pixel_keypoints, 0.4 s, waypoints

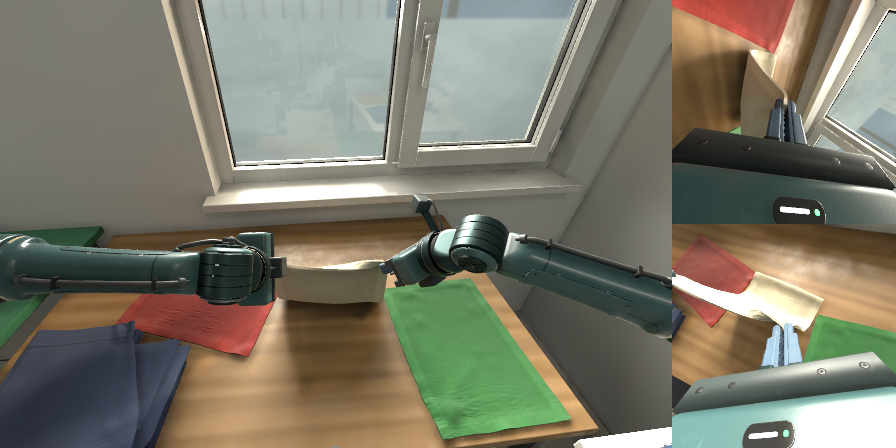R 102 83 564, -41 27 87, 80 -35 48, 3. L -120 79 562, 7 9 99, -4 -99 9, 3. Base. Head 0 35. Camera 1363, 0 -81 -58

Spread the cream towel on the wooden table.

R597600475549616477555608473 L414629469436599476436622475 B500500500
